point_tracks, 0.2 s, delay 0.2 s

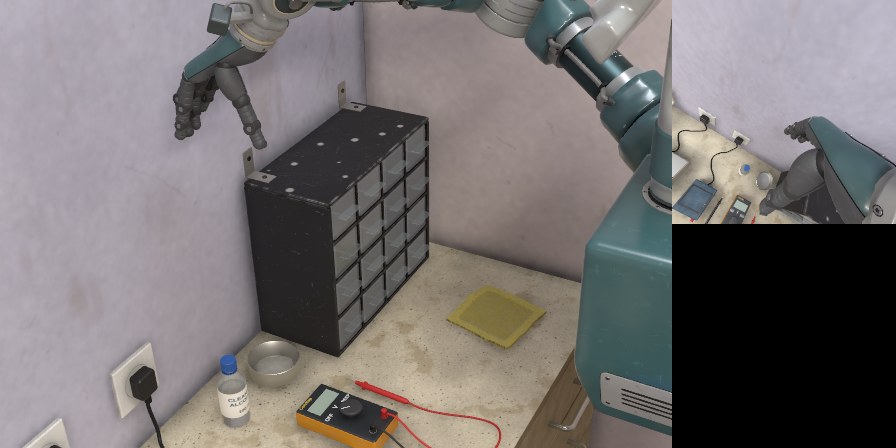R -146 -112 1186, 6 91 42, -87 -16 47, 96, tips 15 -12 123, 21 106 124, 4 106 125, -13 107 122, -28 104 102. Camera 1025, -5 -85 -53
0: (207.4, 39.2, 1.136)
1: (257.0, 138.8, 1.158)
2: (182.5, 128.5, 1.213)
3: (0.015, -0.012, 0.123)
4: (0.021, 0.106, 0.124)
5: (0.004, 0.106, 0.125)
6: (-0.013, 0.107, 0.122)
7: (-0.028, 0.104, 0.102)

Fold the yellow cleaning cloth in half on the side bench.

0: (212.7, 111.3, 1.159)
1: (261.6, 204.0, 1.130)
2: (185.3, 212.8, 1.187)
